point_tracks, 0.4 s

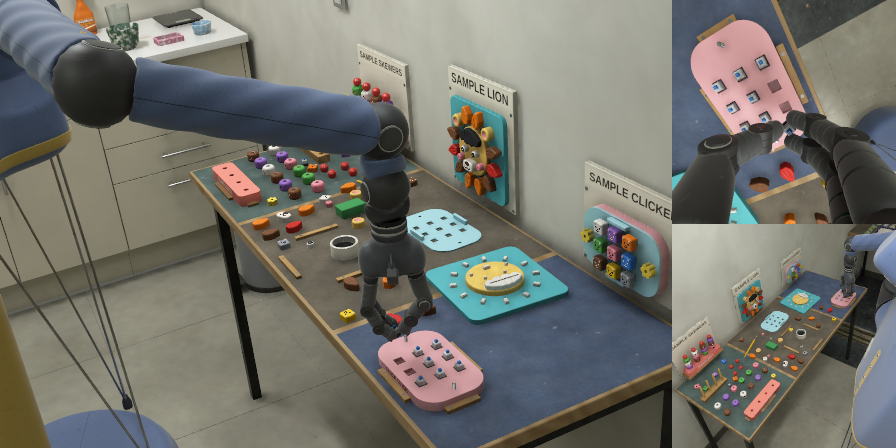R 107 173 1514, 11 88 46, -99 5 13, 1, tips 0 -12 177, 15 12 179, -15 11 178. Base. Camera 1735, -11 -89 -45
0: (391.4, 263.4, 1.459)
1: (402.7, 322.7, 1.513)
2: (390.6, 323.2, 1.515)
3: (0.000, -0.012, 0.177)
4: (0.015, 0.012, 0.179)
5: (-0.015, 0.011, 0.178)
base: (0.000, 0.000, 0.000)

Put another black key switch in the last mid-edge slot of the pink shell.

0: (403.1, 277.9, 1.418)
1: (414.6, 339.4, 1.469)
2: (403.0, 338.6, 1.475)
3: (0.000, -0.004, 0.174)
4: (0.015, 0.004, 0.176)
5: (-0.015, 0.005, 0.175)
